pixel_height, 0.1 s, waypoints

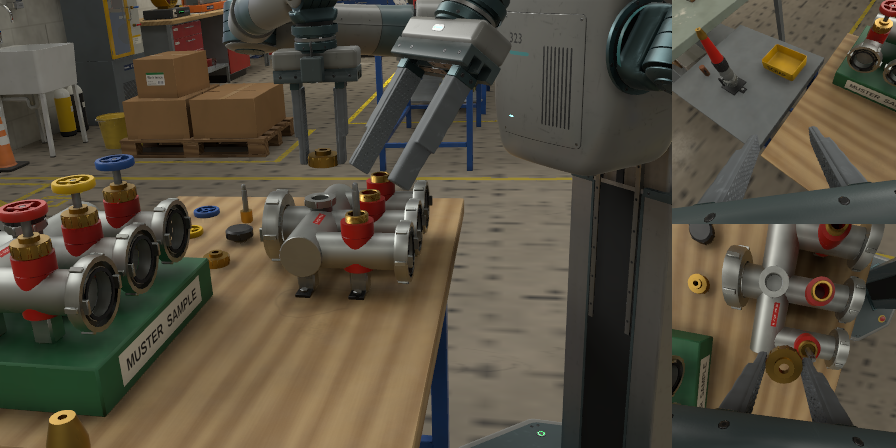R -38 282 1133, 0 100 0, 98 0 -18, 48. L 36 201 743, -54 79 -29, -47 0 88, 70. Base. Camera 513, -2 33 94, 100 6 0

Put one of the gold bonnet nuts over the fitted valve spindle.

R350160221500455499490 L382166312 B500499500
